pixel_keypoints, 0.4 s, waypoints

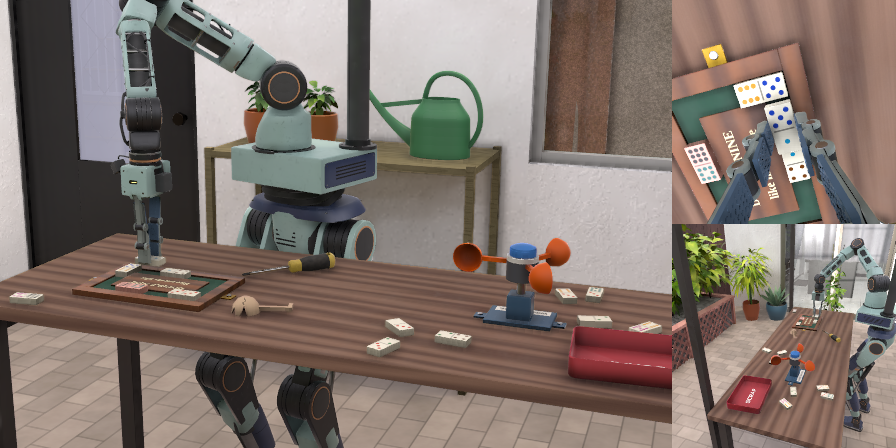R -382 54 1966, 0 97 25, 36 -23 90, 27. Base. Camera 590, 0 -97 -24

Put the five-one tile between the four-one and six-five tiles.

R311459500312546507317542494
